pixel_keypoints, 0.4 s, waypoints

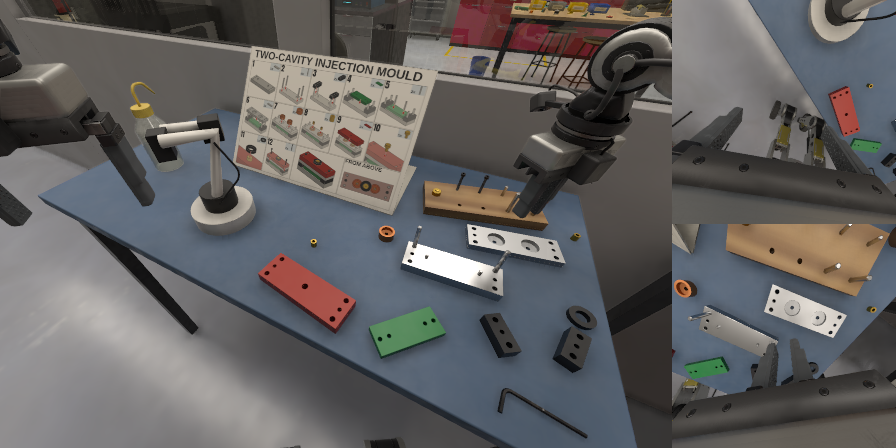R 309 -27 421, 0 70 71, 95 -22 22, 18. L -270 -24 278, 0 70 71, 97 -18 18, 110. Base. Camera 1253, 0 -70 -71

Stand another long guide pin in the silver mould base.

R735326707685425668704419668 L140279502 B500500500
